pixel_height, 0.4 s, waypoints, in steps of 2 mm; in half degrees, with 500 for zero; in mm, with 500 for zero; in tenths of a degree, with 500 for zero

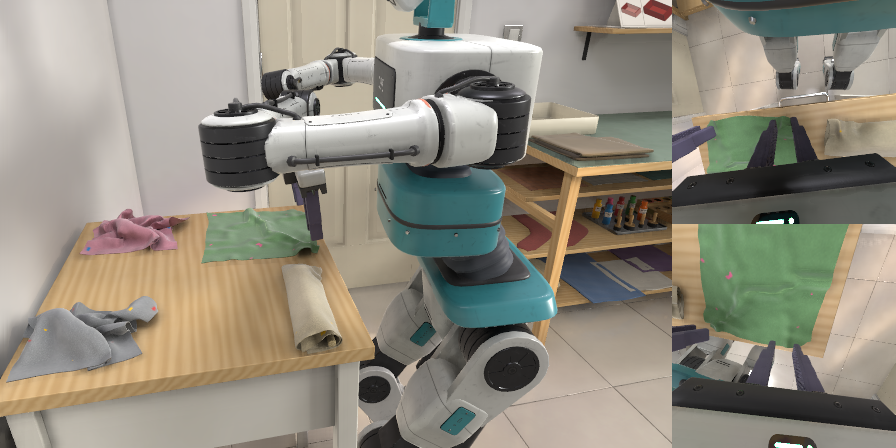R -82 420 1074, 17 98 -14, -19 17 97, 32. L -41 419 901, 9 98 20, 24 17 -96, 26. Base. Camera 1270, 0 41 91, 100 0 0

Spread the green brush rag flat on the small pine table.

R267170458498470512500 L277201457494471501504 B500500500
